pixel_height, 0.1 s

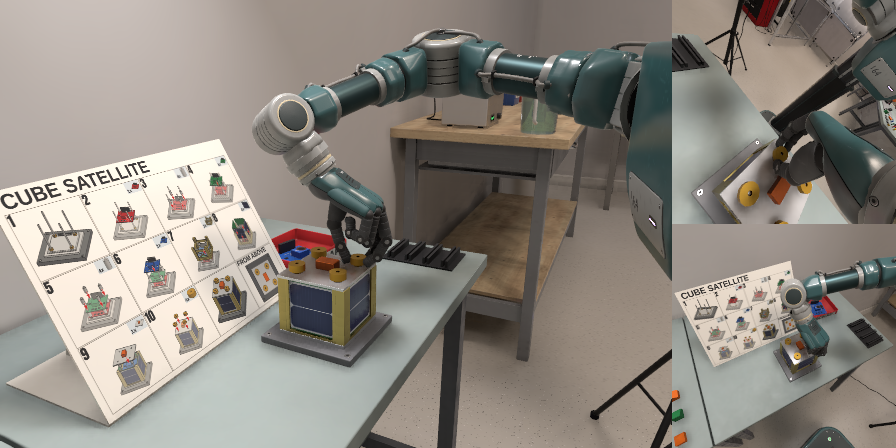R 30 298 759, 0 100 0, 99 0 -14, 17, tips 14 31 124, 24 63 125, 6 63 125, -10 40 59, -21 40 53. Base. Camera 420, 0 31 95, 100 1 0

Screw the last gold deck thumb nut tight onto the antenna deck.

R357254121500550500485t502513496i499495498m499494497r500501499l500501498 B500500500
